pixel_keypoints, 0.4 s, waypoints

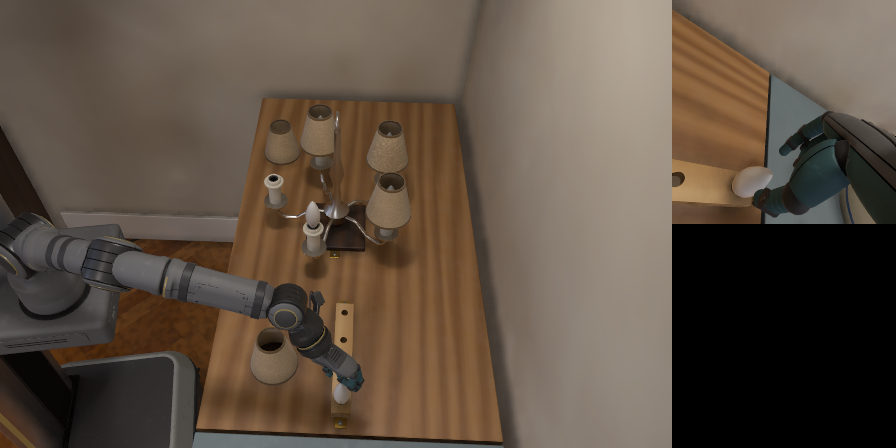R 12 299 1129, -1 65 76, 85 41 -34, 29, tips 13 11 104, 13 67 105, 6 36 62. Base. Camera 1165, 1 -65 -76

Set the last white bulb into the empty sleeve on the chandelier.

R506700525497736522514752524t500506500i500493500m500501500 B500500500
